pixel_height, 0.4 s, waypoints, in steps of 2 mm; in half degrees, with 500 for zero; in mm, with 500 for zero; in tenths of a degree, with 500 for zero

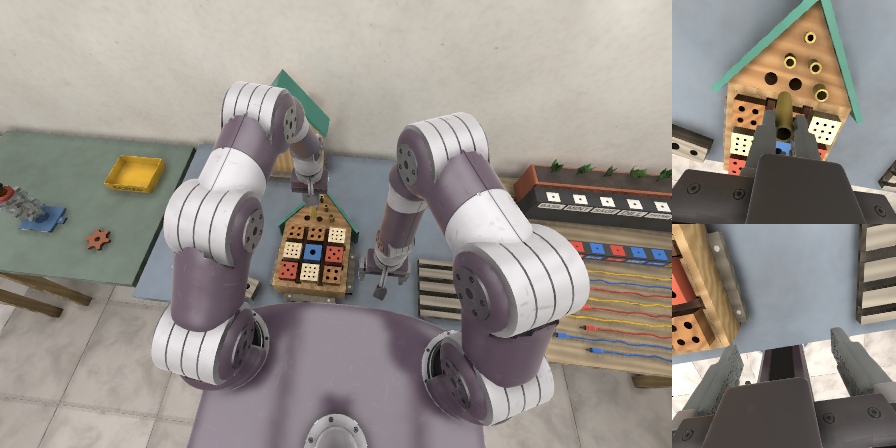R 120 783 278, 0 100 0, 99 0 -11, 94. L -70 751 497, -1 100 -1, 100 1 -7, 19. Base. Camera 1761, 0 87 49, 100 0 0

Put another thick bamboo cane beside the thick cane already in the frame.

R380276489 L318204489501505499482 B500500500
